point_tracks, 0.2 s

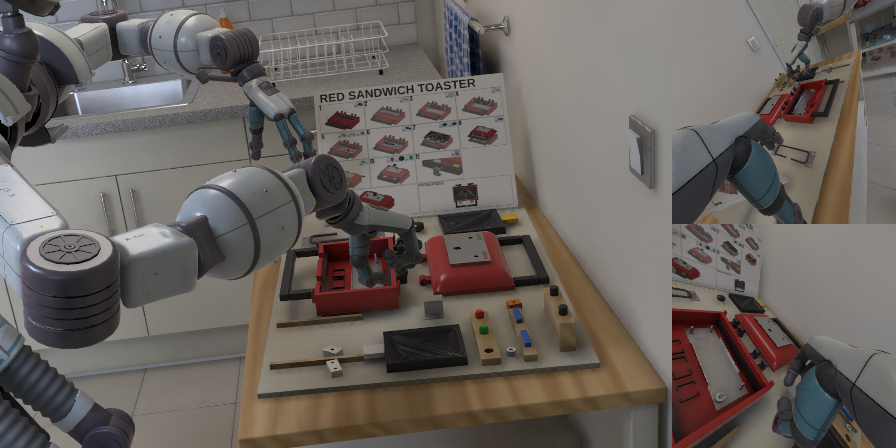R 96 94 1621, 20 90 39, 85 -35 39, 9, tips 24 37 134, 27 79 135, 9 54 93. L -122 -143 2042, 12 93 35, -73 -16 67, 119, tips 22 14 152, 30 -130 154, 6 -130 154. Base. Camera 754, -11 -93 -35
0: (378.7, 214.3, 1.575)
1: (384.4, 281.8, 1.615)
2: (398.7, 275.4, 1.627)
3: (0.024, 0.037, 0.134)
4: (0.027, 0.079, 0.135)
5: (0.009, 0.054, 0.093)
10: (269.6, 100.8, 2.000)
11: (255.6, 152.1, 2.089)
12: (300.6, 159.5, 1.996)
13: (0.022, 0.014, 0.152)
14: (0.030, -0.130, 0.154)
15: (0.006, -0.130, 0.154)
base: (0.000, 0.000, 0.000)

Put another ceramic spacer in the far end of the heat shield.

0: (405.6, 226.3, 1.541)
1: (410.8, 294.8, 1.582)
2: (423.4, 287.2, 1.597)
4: (0.026, 0.079, 0.135)
10: (269.7, 100.7, 2.000)
11: (255.6, 152.0, 2.088)
12: (300.6, 159.5, 1.996)
